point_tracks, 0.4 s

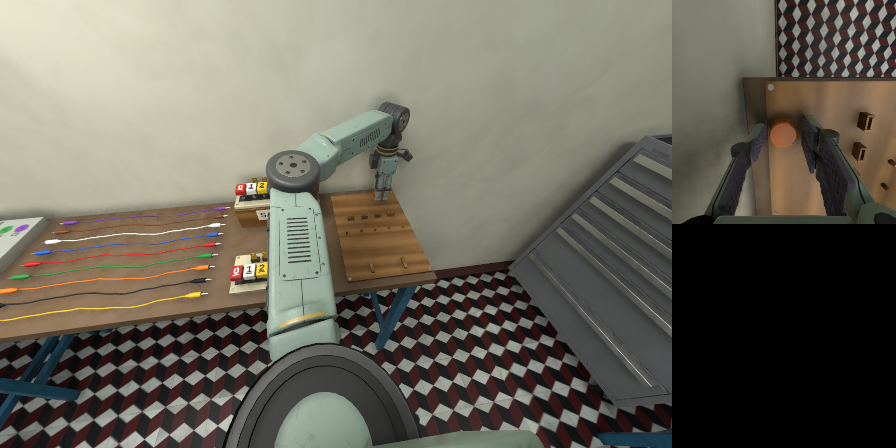R 152 -117 782, 0 68 73, 14 72 -68, 46. Base. Head -7 47. Camera 516, 0 -68 -73
0: (384.0, 158.7, 0.694)
1: (376.0, 183.7, 0.804)
2: (381.0, 195.4, 0.759)
base: (0.000, 0.000, 0.000)
head: (-0.119, 0.819)

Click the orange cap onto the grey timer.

0: (383.5, 159.2, 0.696)
1: (376.5, 186.1, 0.797)
2: (379.7, 193.6, 0.769)
head: (-0.119, 0.817)
